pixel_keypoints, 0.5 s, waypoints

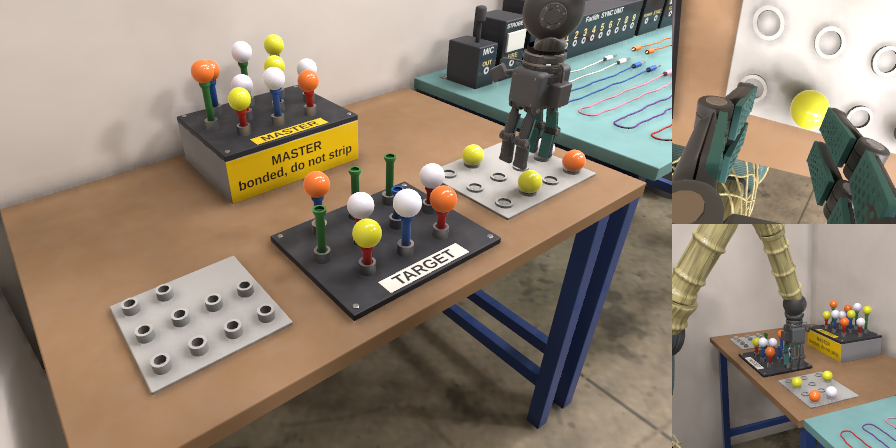R 333 -129 911, 3 83 56, 83 -33 45, 54. Camera 514, -4 -83 -56

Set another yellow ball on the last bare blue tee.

R707303530681408529708391528
